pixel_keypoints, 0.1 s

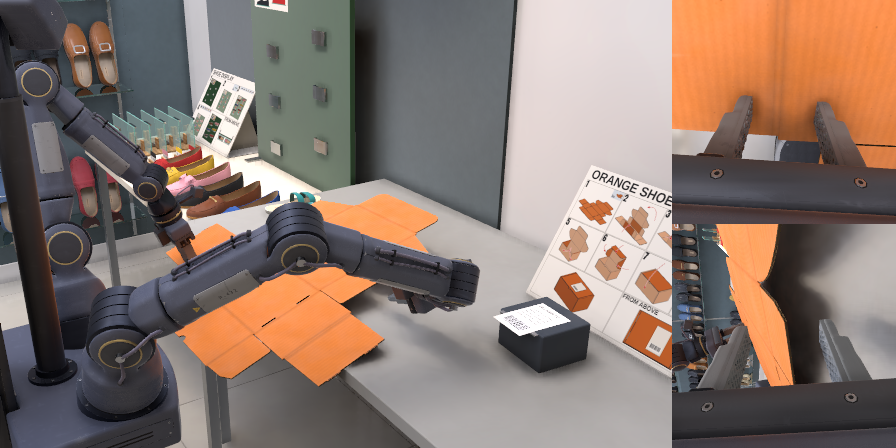R 106 116 1503, -48 6 88, 37 92 14, 56. L -346 86 1787, 30 80 52, 53 31 -79, 50. Base. Camera 738, -1 -93 -37

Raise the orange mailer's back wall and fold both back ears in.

R579580514539558512552604512 L334492500360559502351546499 B500500500
